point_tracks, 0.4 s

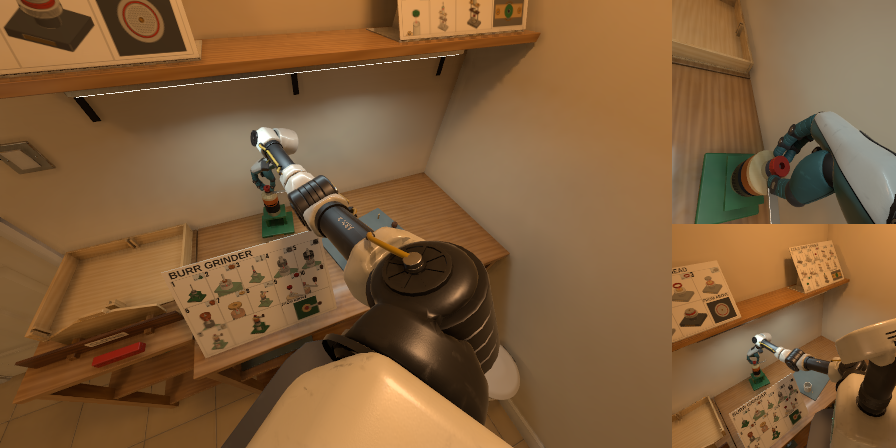R -263 -140 852, 0 66 76, -95 -23 20, 22, tips 16 26 125, 24 63 125, 7 64 125, -10 40 66, -21 39 59. Base. Head -55 49. Camera 773, 0 -66 -75
0: (257.5, 158.7, 0.761)
1: (270.7, 187.3, 0.848)
2: (260.9, 185.1, 0.856)
3: (0.016, 0.026, 0.125)
4: (0.024, 0.063, 0.125)
5: (0.007, 0.064, 0.125)
6: (-0.010, 0.040, 0.066)
7: (-0.021, 0.039, 0.059)
base: (0.000, 0.000, 0.000)
head: (-0.955, 0.847)

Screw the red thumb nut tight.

0: (257.6, 158.6, 0.761)
1: (267.9, 187.6, 0.846)
2: (263.9, 184.9, 0.857)
3: (0.015, 0.041, 0.121)
4: (0.023, 0.058, 0.123)
5: (0.006, 0.059, 0.123)
6: (-0.010, 0.040, 0.063)
7: (-0.020, 0.039, 0.056)
